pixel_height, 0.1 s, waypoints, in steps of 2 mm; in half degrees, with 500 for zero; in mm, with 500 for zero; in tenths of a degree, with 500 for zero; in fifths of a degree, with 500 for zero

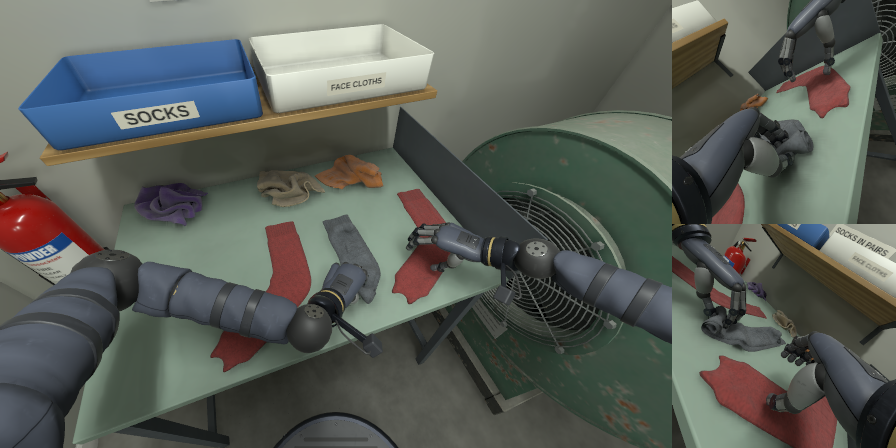R 209 543 375, -39 88 26, -73 -47 50, 62, tips 15 8 124, 21 85 125, 4 85 125, -12 86 122, -28 88 109. L 49 580 308, 17 93 33, -43 38 -82, 8, tips 15 -36 124, 21 -59 126, 4 -58 125, -13 -55 122, -28 -55 110. Base. Head 0 49. Camera 1400, 0 75 66, 100 0 0

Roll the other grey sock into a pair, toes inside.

R422255429500500500499t500499500i501499500r500501500l500500500 L356287410503500498492t501490497i499508498m501506498r500502499l500500500 B500500500 E501499
